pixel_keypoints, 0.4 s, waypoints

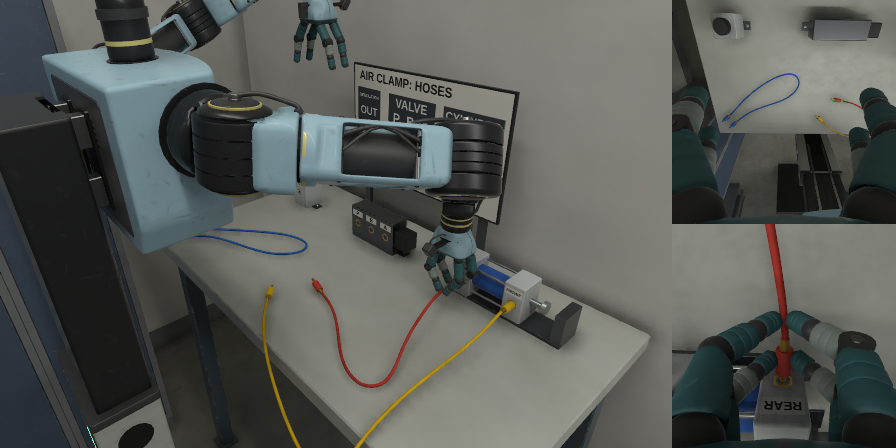R 233 123 984, 1 89 46, -68 -34 65, 2, tips 18 -9 132, 19 9 132, -19 12 130, -19 -12 130. L -37 -382 1101, 3 87 48, 64 36 -68, 112, tips 19 66 131, 19 -66 131, -19 -66 131, -19 66 131. Base. Camera 645, -3 -87 -48

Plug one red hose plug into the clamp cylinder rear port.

R623506510619584512613580507t500531479i500458467m500461472r500539472 L481168500501259500466248500 B500500500
